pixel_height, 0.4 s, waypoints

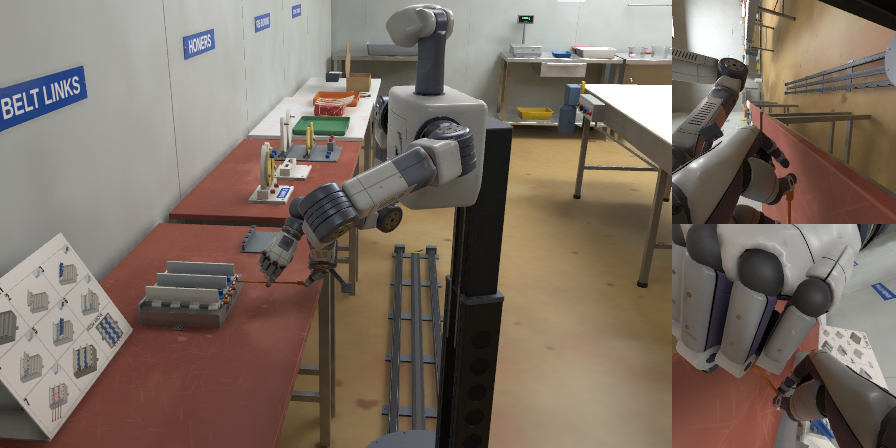R -183 796 1633, -47 88 9, -19 0 -98, 0, tips 15 39 125, 16 54 126, 7 44 68, -10 41 61, -22 40 55. L -72 795 1634, -56 73 39, -56 0 -83, 2, tips 17 -36 124, 15 -61 125, 6 -43 74, -10 -40 66, -21 -39 59. Base. Camera 848, 0 36 93, 100 0 0

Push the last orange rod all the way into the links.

R258275064500500500501t500497500i500503500m500500500r500500500l500500500 L297280052500500500506t496506501i500500500m500500500r500500500l500500501 B500500500
